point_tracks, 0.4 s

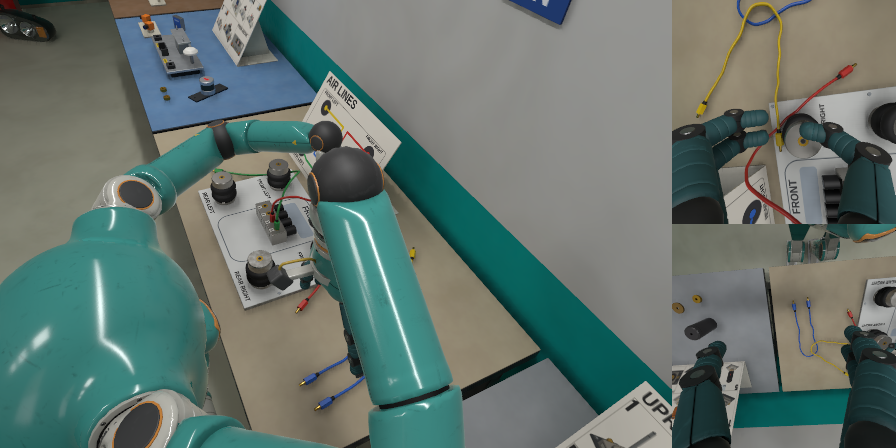R -4 128 595, -6 71 70, -41 -65 64, 126, tips 0 -75 146, 12 74 147, -12 74 147. L 10 21 1047, 13 87 47, -96 23 -15, 30, tips 0 24 130, 12 -23 131, -12 -23 130. Base. Camera 1668, 6 -71 -70
0: (337.5, 259.1, 0.511)
1: (355.9, 363.8, 0.548)
2: (311.5, 277.9, 0.641)
3: (0.000, -0.075, 0.146)
4: (0.012, 0.074, 0.147)
5: (-0.012, 0.074, 0.147)
10: (332.1, 185.9, 0.990)
11: (329.0, 234.3, 1.043)
12: (349.1, 229.4, 1.051)
13: (0.000, 0.024, 0.130)
14: (0.012, -0.023, 0.131)
15: (-0.012, -0.023, 0.130)
base: (0.000, 0.000, 0.000)

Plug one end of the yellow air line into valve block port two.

0: (337.7, 259.6, 0.511)
1: (356.0, 364.1, 0.548)
2: (311.7, 278.1, 0.641)
10: (354.7, 213.2, 0.976)
11: (341.8, 252.9, 1.051)
12: (361.1, 248.5, 1.064)
14: (0.012, -0.024, 0.130)
